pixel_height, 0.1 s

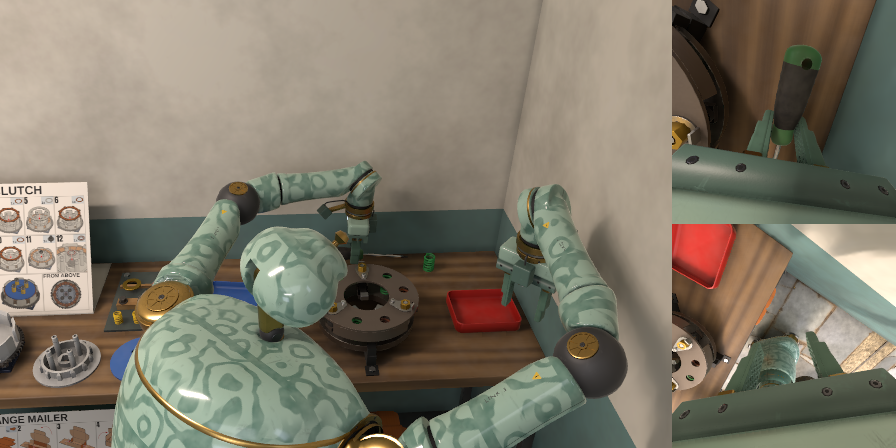R 354 757 890, 1 100 1, 75 0 -66, 55. L 61 921 1268, -5 100 0, -1 0 100, 27. Base. Camera 991, 1 55 84, 100 -2 0

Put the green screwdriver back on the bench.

R522305234500500500500 L353253070500500500473 B500500500
